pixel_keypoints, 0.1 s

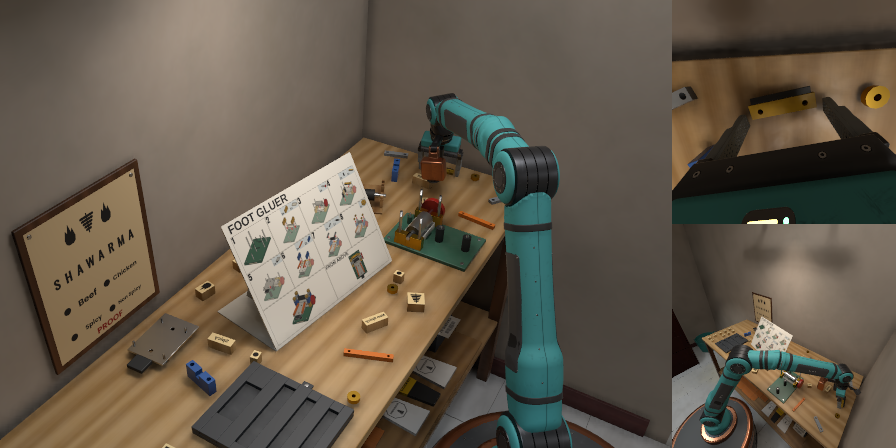R 316 -171 2129, 5 69 72, 94 22 -28, 103. Base. Camera 1110, 2 -81 -58

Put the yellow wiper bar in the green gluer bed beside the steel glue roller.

R604371500586411498617421502 B500500500
